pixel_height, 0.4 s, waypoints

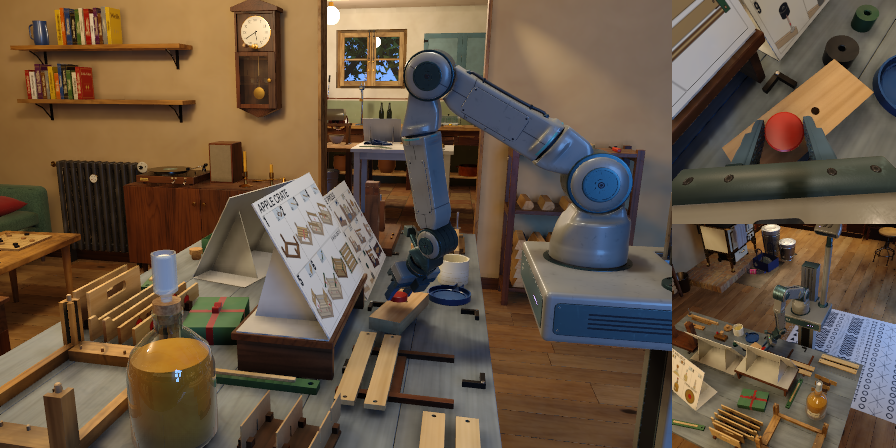R 157 489 1303, -30 76 57, 89 0 46, 44. Camera 563, 0 23 97, 100 0 0

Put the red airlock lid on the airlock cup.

R390264159500489500490
